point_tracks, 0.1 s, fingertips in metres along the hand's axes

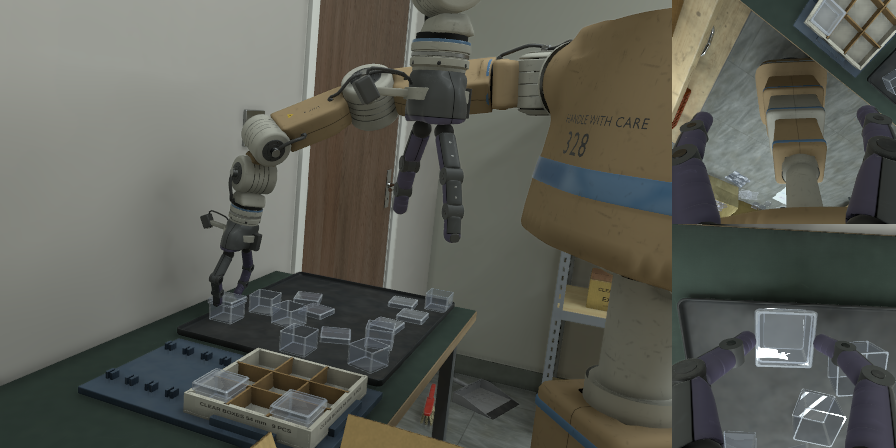R -204 133 1198, -24 94 25, 40 -14 91, 51, tips 0 -33 146, 0 34 146. L 93 -11 673, -7 98 18, -24 -20 95, 126, tips 0 75 146, 0 -74 147. Base. Camera 422, 8 -98 -19
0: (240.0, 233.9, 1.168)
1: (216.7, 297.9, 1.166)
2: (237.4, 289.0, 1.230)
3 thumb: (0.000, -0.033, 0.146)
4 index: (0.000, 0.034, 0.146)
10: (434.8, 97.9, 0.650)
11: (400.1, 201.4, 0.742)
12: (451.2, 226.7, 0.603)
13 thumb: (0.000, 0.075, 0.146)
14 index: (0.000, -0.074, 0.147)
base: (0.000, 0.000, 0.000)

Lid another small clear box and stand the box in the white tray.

0: (240.2, 237.3, 1.169)
1: (219.1, 300.2, 1.173)
2: (235.5, 293.1, 1.224)
3 thumb: (0.000, -0.029, 0.145)
4 index: (0.000, 0.027, 0.145)
10: (435.0, 97.9, 0.650)
11: (400.2, 201.3, 0.742)
12: (451.3, 226.7, 0.603)
